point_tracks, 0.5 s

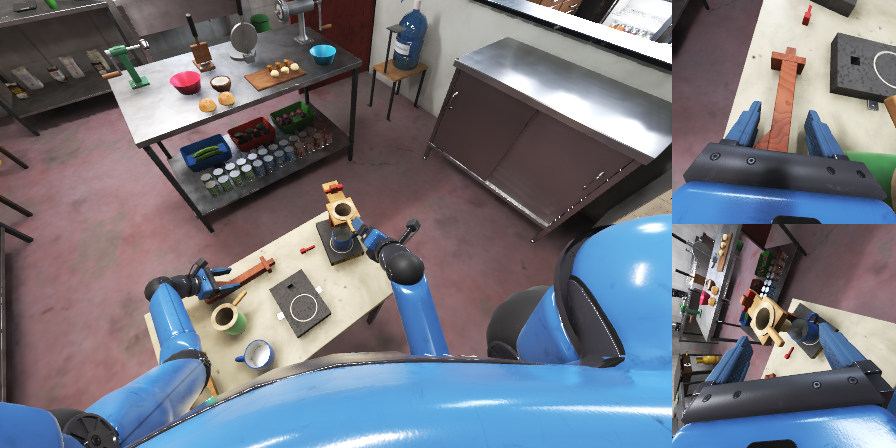R 98 19 745, -21 -35 91, 80 48 37, 94. L -376 197 914, 57 3 82, 59 68 -44, 62. Base. Camera 943, 0 -54 -84
0: (384.7, 247.3, 0.635)
1: (353.7, 220.1, 0.724)
2: (382.8, 238.5, 0.766)
10: (196.2, 283.3, 0.815)
11: (235.1, 286.8, 0.896)
12: (225.6, 269.2, 0.931)
base: (0.000, 0.000, 0.000)

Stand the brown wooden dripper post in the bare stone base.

0: (384.8, 247.3, 0.635)
1: (353.7, 220.1, 0.724)
2: (382.8, 238.5, 0.766)
10: (208.7, 282.8, 0.853)
11: (244.9, 286.2, 0.934)
12: (235.5, 269.3, 0.970)
